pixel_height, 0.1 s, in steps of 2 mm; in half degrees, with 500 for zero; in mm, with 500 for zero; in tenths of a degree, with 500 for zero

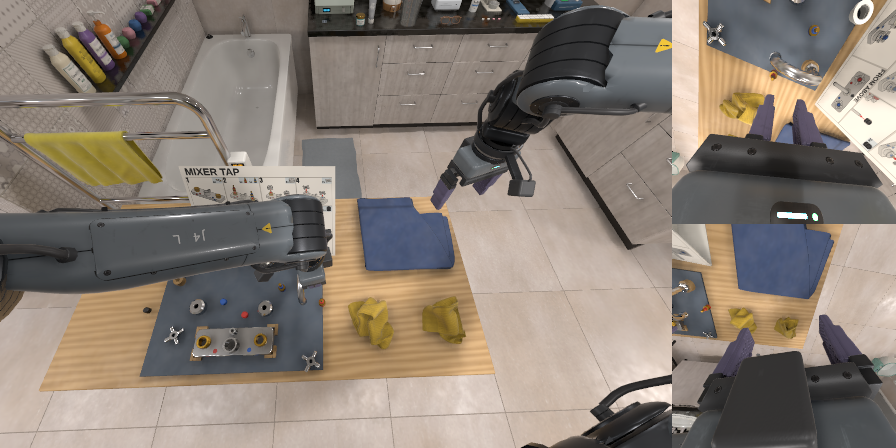R 255 429 310, 0 100 0, 94 0 35, 94. L -55 582 183, 0 100 0, -24 0 97, 28. Base. Camera 1634, 0 87 49, 100 0 0

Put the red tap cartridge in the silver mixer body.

R458193602 L318288501500504500500 B500500500
